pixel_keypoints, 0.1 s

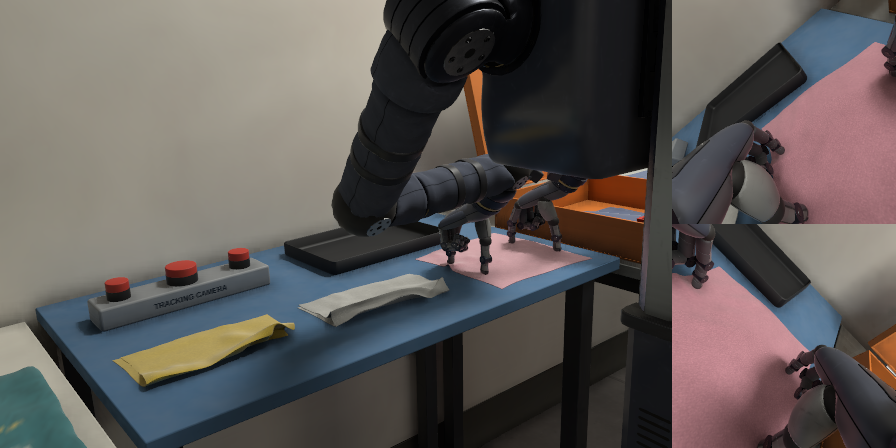R 410 36 1401, 6 96 26, -72 -14 68, 59, tips 14 -5 124, 15 96 125, 6 43 74, -10 40 66, -21 39 59. L 252 73 1294, 6 96 27, 62 18 -76, 45, tips 15 -6 126, 15 -89 127, 6 -44 73, -10 -40 65, -21 -39 58. Base. Camera 441, -6 -96 -26

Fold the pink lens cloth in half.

R696442501700528514690525488t503543498i503459497m500500497r500500497l501500497 L629467501634559514626556487t502461493i503539494m500500497r500500497l501500498 B500500500
